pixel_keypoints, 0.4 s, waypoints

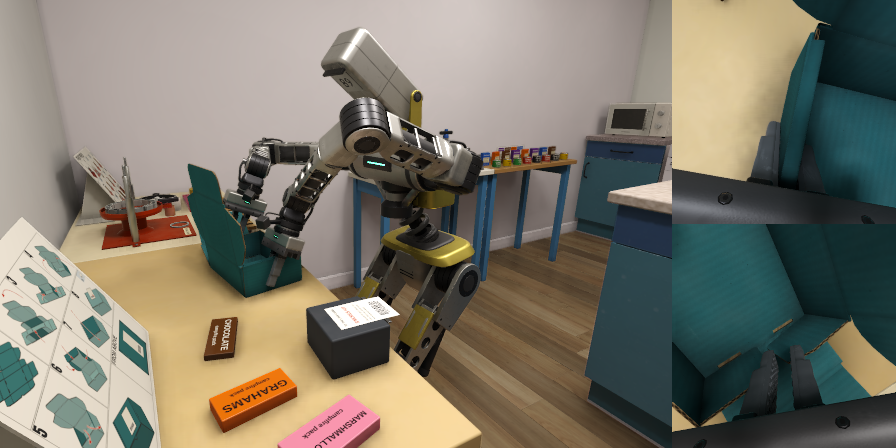R -290 33 1104, -35 93 11, -84 -26 -47, 14. L -162 137 948, -33 94 1, -61 -22 76, 9. Base. Camera 432, -2 -96 -29

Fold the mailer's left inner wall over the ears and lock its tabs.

R411458500404520502390515498 L450528507431594503436599509 B500500500
